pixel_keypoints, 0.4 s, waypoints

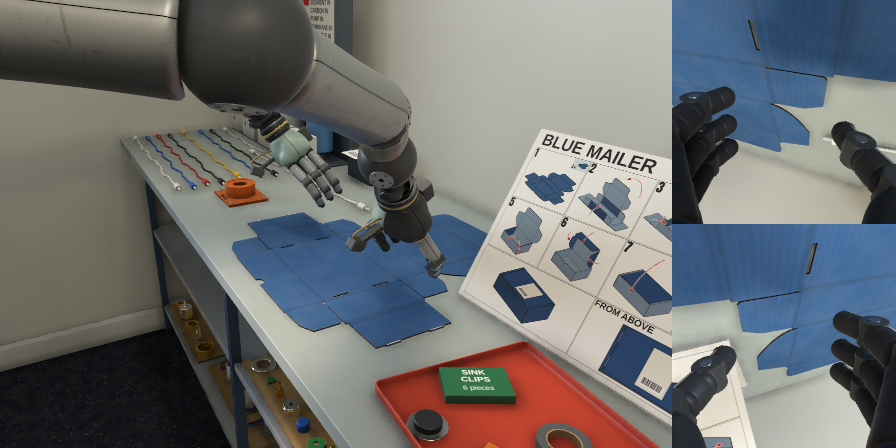R 125 45 890, 25 56 79, -59 -56 58, 75, tips 0 -48 145, 23 45 146, 0 45 146, -23 45 146. L -32 -66 1151, 57 78 25, -30 -8 95, 75, tips 0 47 145, 23 -45 147, 0 -45 147, -23 -45 147. Base. Camera 1265, 0 -92 -39

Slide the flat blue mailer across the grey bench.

R566483504598574502556520505t500500500i500500500m500500500r500500500 L452387502479455499490458505t500500500i500500500m500500500r500500500 B500500500
